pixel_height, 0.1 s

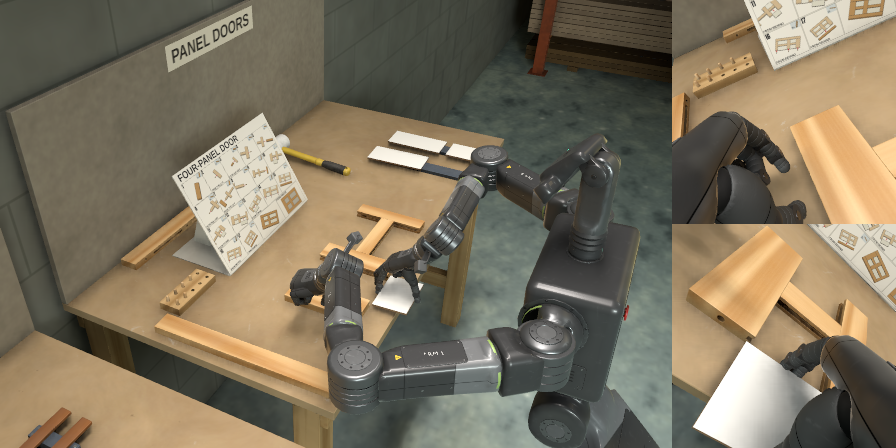R 168 1078 1265, 5 100 -1, -89 5 45, 87, tips 15 -5 125, 24 97 126, 6 98 126, -10 43 56, -22 42 50. L -38 1034 1190, 14 95 28, 90 0 -44, 17, tips 15 -24 124, 15 -69 125, 6 -43 74, -10 -41 66, -22 -39 59. Base. Camera 1100, 1 57 82, 100 -1 0

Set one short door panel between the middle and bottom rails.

R395292021494500494485t501513502i499493501m500494500r500500500l501500500 L314297066500500500499t500500500i500500500m500500500r500500500l500500500 B500500500
